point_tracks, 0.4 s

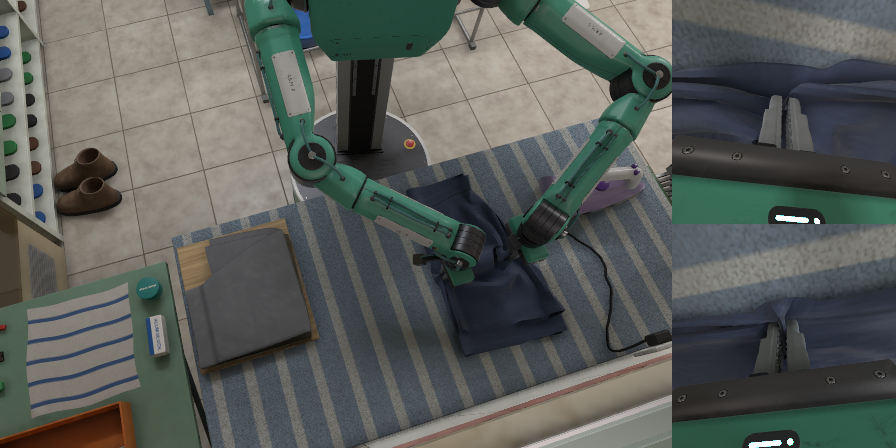R 276 124 1244, 0 38 93, -29 -88 36, 7. L 448 73 1254, 0 38 93, 30 88 -36, 6. Base. Camera 2037, -1 -38 -93
0: (455.6, 257.3, 1.133)
1: (447.0, 277.3, 1.239)
2: (443.1, 267.5, 1.249)
10: (529.4, 234.8, 1.143)
11: (514.6, 256.4, 1.250)
12: (510.2, 247.1, 1.259)
base: (0.000, 0.000, 0.000)

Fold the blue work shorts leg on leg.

0: (455.0, 257.9, 1.137)
1: (446.4, 277.4, 1.244)
2: (442.7, 268.3, 1.253)
10: (528.5, 235.1, 1.144)
11: (515.7, 261.1, 1.246)
12: (507.2, 243.0, 1.264)
